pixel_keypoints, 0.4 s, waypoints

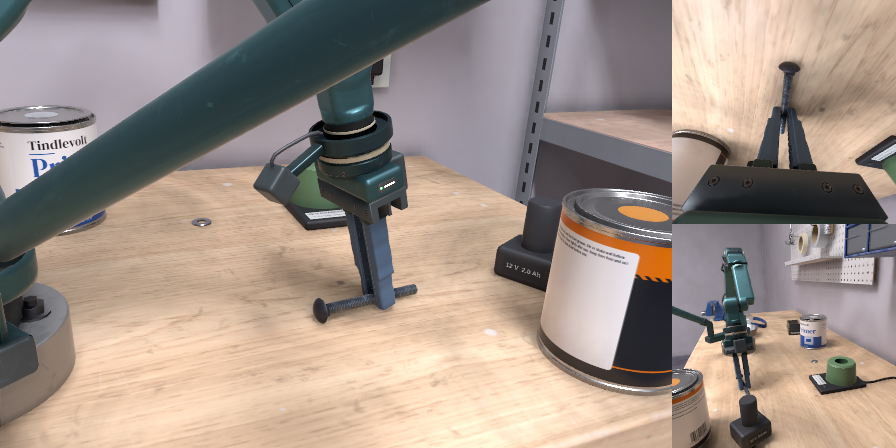R 41 65 562, 17 86 48, -55 -32 77, 9. Camera 275, 4 -93 -36

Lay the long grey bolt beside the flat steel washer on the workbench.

R516416503540586514527575499
